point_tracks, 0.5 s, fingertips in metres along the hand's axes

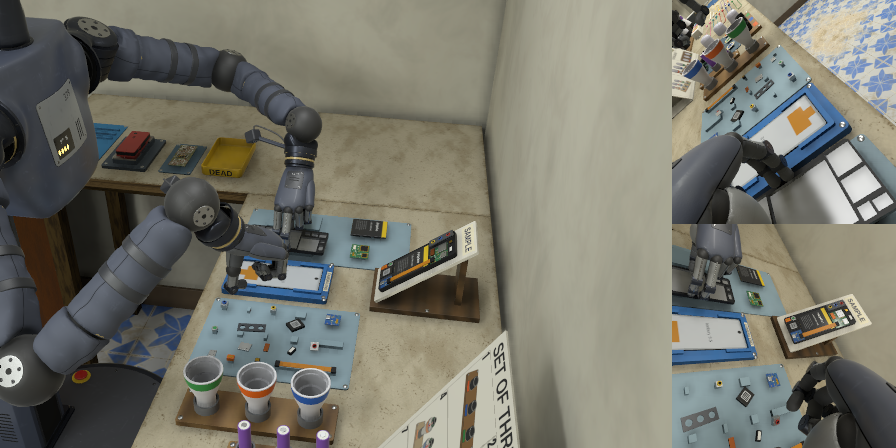R -125 96 1119, -3 84 55, 79 -32 53, 21, tips 17 22 107, 17 71 108, 6 44 74, -10 40 66, -21 39 59. L -99 20 1428, -3 84 55, 14 -54 83, 55, tips 15 -11 124, 24 -80 125, 7 -83 125, -10 -41 57, -21 -41 52. Base. Camera 1644, 3 -83 -55
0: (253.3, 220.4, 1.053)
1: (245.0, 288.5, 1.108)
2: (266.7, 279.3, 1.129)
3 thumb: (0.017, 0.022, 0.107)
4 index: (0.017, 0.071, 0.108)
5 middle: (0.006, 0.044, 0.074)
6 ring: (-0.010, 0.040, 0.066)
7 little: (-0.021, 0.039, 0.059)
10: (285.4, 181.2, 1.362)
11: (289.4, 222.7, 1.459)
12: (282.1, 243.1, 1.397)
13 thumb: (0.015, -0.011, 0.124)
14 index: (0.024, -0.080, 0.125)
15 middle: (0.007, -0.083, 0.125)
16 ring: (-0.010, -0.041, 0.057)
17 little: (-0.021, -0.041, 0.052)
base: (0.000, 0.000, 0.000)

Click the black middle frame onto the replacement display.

0: (253.2, 220.5, 1.053)
1: (245.8, 288.2, 1.109)
2: (265.7, 279.7, 1.128)
3 thumb: (0.017, 0.024, 0.107)
4 index: (0.017, 0.068, 0.108)
5 middle: (0.006, 0.044, 0.075)
7 little: (-0.021, 0.039, 0.060)
10: (280.0, 193.8, 1.276)
11: (281.7, 241.1, 1.363)
12: (275.4, 258.1, 1.311)
13 thumb: (0.016, -0.026, 0.123)
14 index: (0.024, -0.075, 0.125)
15 middle: (0.007, -0.075, 0.123)
16 ring: (-0.011, -0.042, 0.057)
17 little: (-0.021, -0.042, 0.051)
